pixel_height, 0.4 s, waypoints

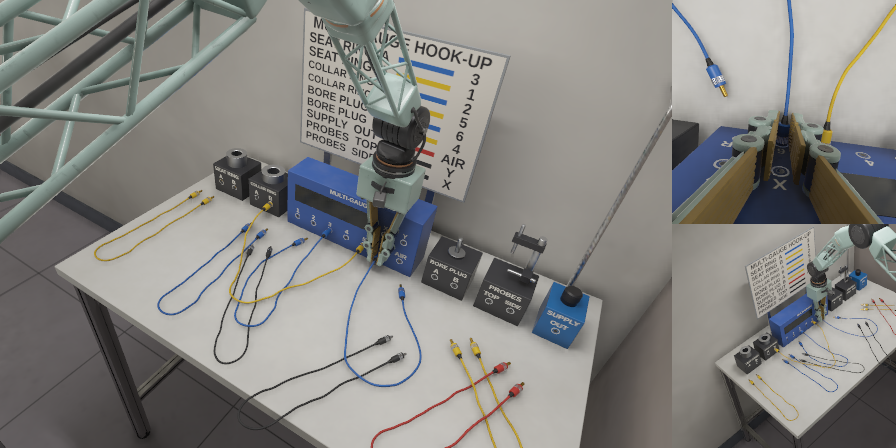R 154 700 791, 0 100 0, -86 0 52, 13. Base. Camera 754, 5 62 79, 100 -8 0

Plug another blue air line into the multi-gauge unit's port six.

R377252053500500500515 B500500500
